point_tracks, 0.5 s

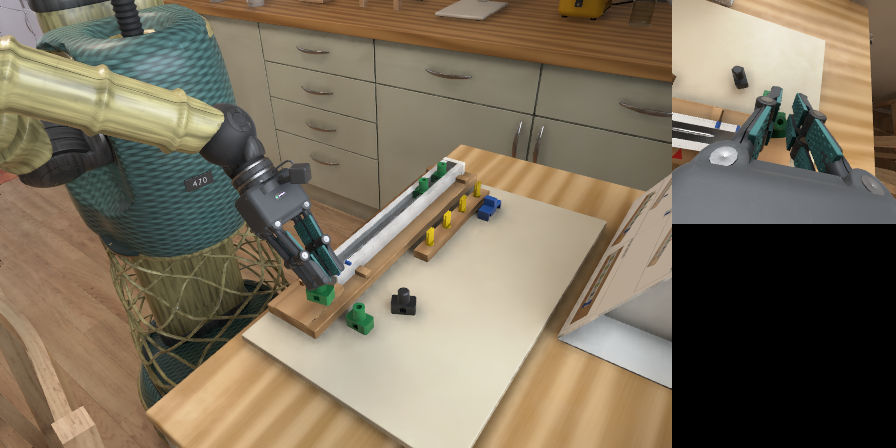R -22 65 704, 57 82 5, -65 49 -57, 17. Base. Camera 587, -8 -80 -59
0: (270.2, 199.5, 0.698)
1: (327.9, 262.2, 0.715)
2: (310.3, 276.5, 0.693)
base: (0.000, 0.000, 0.000)

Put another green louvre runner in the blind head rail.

0: (275.0, 192.7, 0.748)
1: (320.4, 259.1, 0.752)
2: (302.7, 268.6, 0.738)
